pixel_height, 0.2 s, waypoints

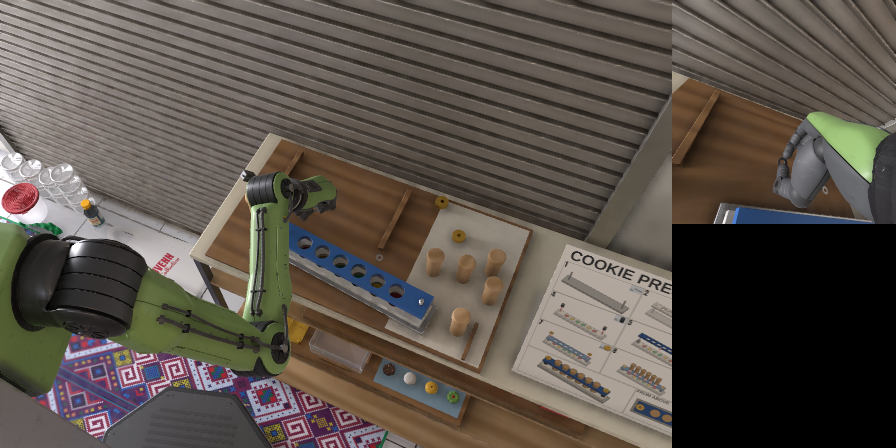R -91 1130 731, 1 100 0, 75 -1 66, 2, tips 18 34 107, 18 59 108, 6 43 68, -10 42 60. Base. Camera 1210, -4 85 52, 100 4 0

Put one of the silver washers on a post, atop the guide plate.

R296213100500493501498t500503498i500496498m500501499r500500500 B500500500
